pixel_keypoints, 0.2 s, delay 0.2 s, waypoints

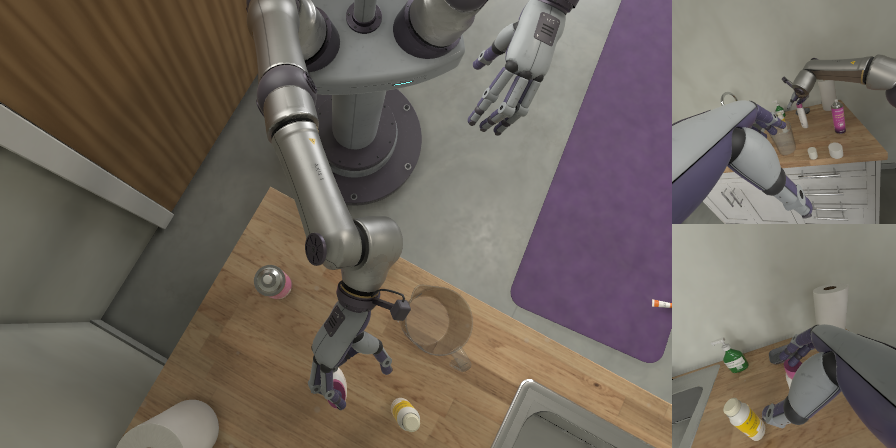R 41 257 825, 39 75 54, -85 51 -9, 74, tips 17 6 137, 27 97 138, 6 97 138, -11 30 88. L 233 -214 816, -40 41 82, 12 -86 50, 106, tips 17 12 136, 28 -115 137, 5 -116 138, -18 -116 134. Camera 1054, 0 -18 -98

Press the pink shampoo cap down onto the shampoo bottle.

R495665515547710514499756515t500500500i500500500m500500500r500500499 L696220500
